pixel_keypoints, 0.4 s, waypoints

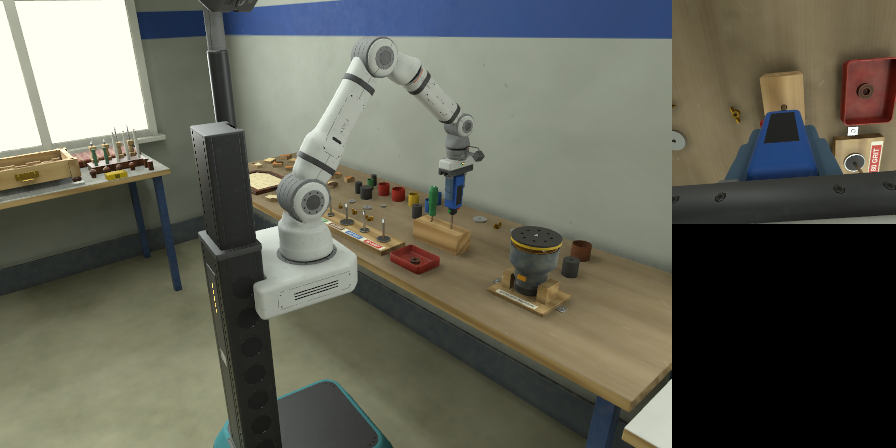R 378 -94 1559, 3 92 39, -79 26 -55, 42. Base. Camera 1484, -4 -92 -39

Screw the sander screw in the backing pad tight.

R622341467625397466613402469 B500500500
